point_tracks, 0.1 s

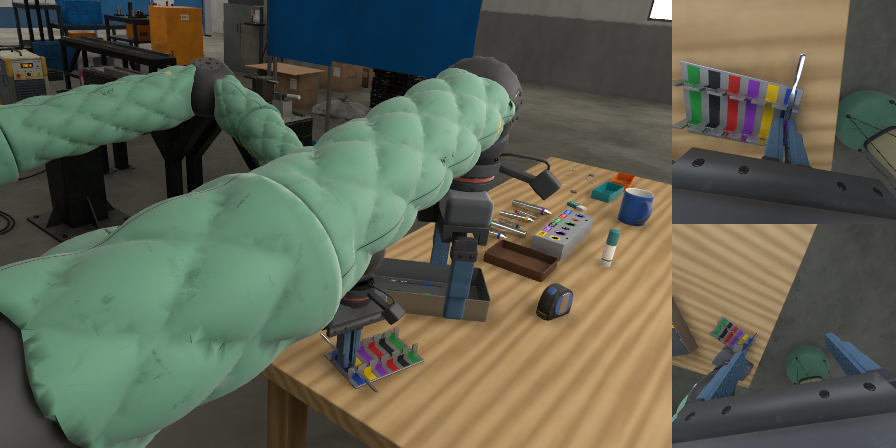R 129 65 623, -6 91 41, -5 40 -91, 110. L 19 228 906, -7 91 41, -84 17 -51, 5. Camera 601, 6 -91 -41
0: (461.5, 182.2, 0.574)
1: (438.1, 253.4, 0.682)
2: (453.5, 309.1, 0.564)
10: (351.4, 296.2, 0.857)
11: (339.9, 358.6, 0.899)
12: (352.0, 354.2, 0.912)

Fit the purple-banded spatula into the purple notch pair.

0: (461.4, 182.3, 0.574)
1: (438.2, 253.4, 0.682)
2: (453.6, 309.3, 0.564)
10: (352.2, 289.3, 0.852)
11: (341.9, 351.8, 0.895)
12: (351.7, 348.4, 0.906)
